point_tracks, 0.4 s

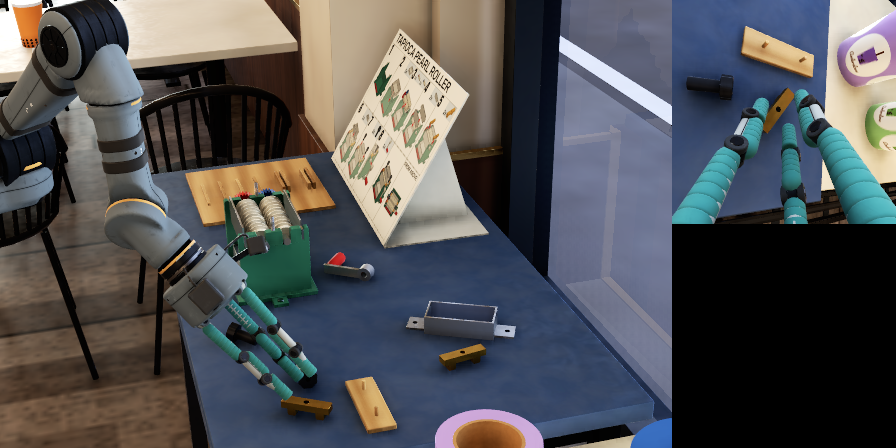R -56 202 1489, 69 72 11, 66 -55 -52, 35. Base. Camera 880, -4 -90 -43
0: (229.9, 310.8, 1.476)
1: (279.7, 384.7, 1.503)
2: (306.2, 364.9, 1.475)
base: (0.000, 0.000, 0.000)

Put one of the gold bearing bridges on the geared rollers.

0: (233.4, 315.7, 1.477)
1: (282.9, 389.7, 1.504)
2: (309.3, 370.1, 1.475)
